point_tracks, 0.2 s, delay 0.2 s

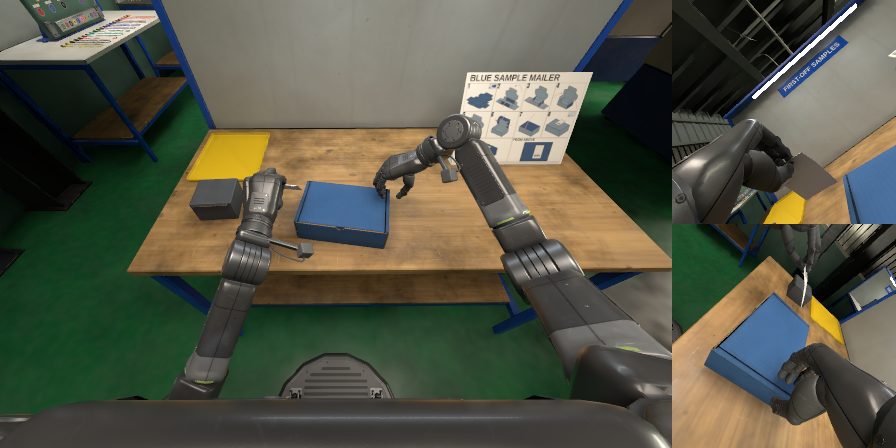R 155 -84 658, 1 55 83, -99 -13 10, 28, tips 15 26 124, 21 68 125, 4 69 126, -12 69 122, -27 71 109. L -134 -96 565, 1 -35 94, -8 93 35, 0, tips 16 -40 123, 22 -50 125, 4 -51 125, -12 -47 121, -28 -49 110. Base. Head 0 52. Camera 1427, 0 -61 -79
0: (399.6, 160.0, 0.558)
1: (399.0, 194.1, 0.656)
2: (381.8, 192.2, 0.660)
3: (0.015, 0.026, 0.124)
4: (0.021, 0.068, 0.125)
5: (0.004, 0.069, 0.126)
6: (-0.012, 0.069, 0.122)
7: (-0.027, 0.071, 0.109)
10: (264.7, 195.3, 0.453)
11: (279.3, 187.2, 0.569)
12: (279.2, 179.0, 0.562)
13: (0.016, -0.040, 0.123)
14: (0.022, -0.050, 0.125)
15: (0.004, -0.051, 0.125)
16: (-0.012, -0.047, 0.121)
17: (-0.028, -0.049, 0.110)
base: (0.000, 0.000, 0.000)
head: (-0.001, 0.901)

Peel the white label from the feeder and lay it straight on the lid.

0: (399.7, 159.9, 0.558)
1: (399.2, 194.1, 0.656)
2: (381.9, 192.1, 0.661)
3: (0.015, 0.025, 0.124)
6: (-0.013, 0.069, 0.122)
10: (313.4, 193.5, 0.455)
11: (319.7, 185.9, 0.571)
12: (320.6, 177.7, 0.564)
13: (0.016, -0.050, 0.119)
14: (0.020, -0.043, 0.122)
15: (0.004, -0.047, 0.124)
16: (-0.013, -0.047, 0.121)
